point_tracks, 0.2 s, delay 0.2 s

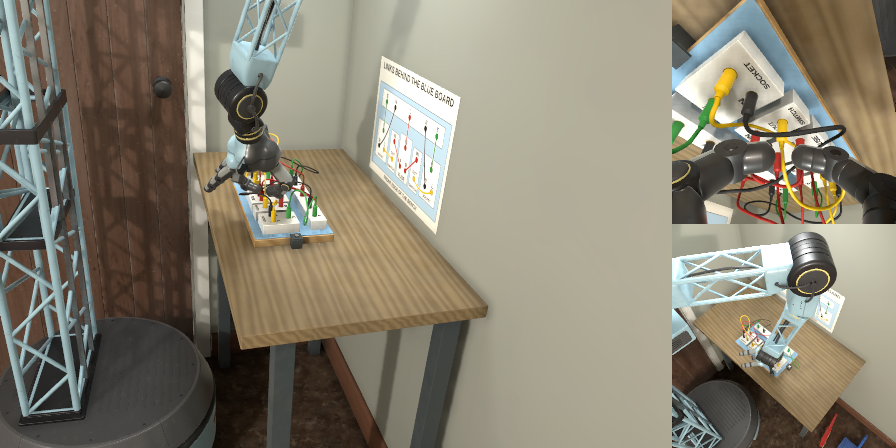R -167 -74 1314, 6 63 77, -95 -21 25, 13, tips 0 -20 158, 30 125 157, 0 17 160, -30 124 157. Camera 616, 8 -89 -44
0: (253.9, 153.6, 1.221)
1: (269.4, 192.6, 1.310)
2: (256.3, 189.8, 1.318)
3: (0.000, -0.020, 0.158)
4: (0.030, 0.125, 0.157)
5: (0.000, 0.017, 0.160)
6: (-0.030, 0.124, 0.157)

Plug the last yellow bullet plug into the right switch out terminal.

0: (254.4, 155.6, 1.225)
1: (269.8, 194.7, 1.313)
2: (256.5, 191.9, 1.321)
6: (-0.030, 0.125, 0.158)
